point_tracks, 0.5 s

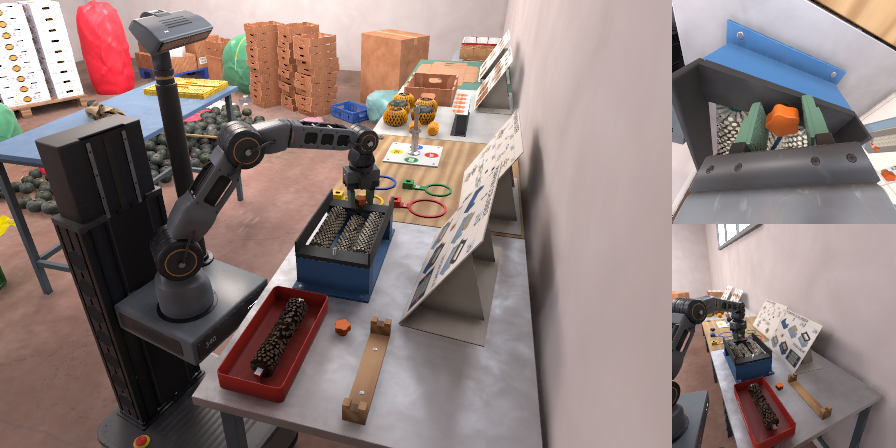R 72 -69 1388, 0 86 50, 97 -13 22, 43. Base. Camera 757, -1 -86 -51
0: (360.4, 161.2, 1.328)
1: (349.1, 200.6, 1.381)
2: (369.7, 198.0, 1.395)
base: (0.000, 0.000, 0.000)

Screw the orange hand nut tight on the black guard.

0: (360.2, 161.1, 1.327)
1: (357.3, 204.1, 1.361)
2: (361.4, 194.5, 1.414)
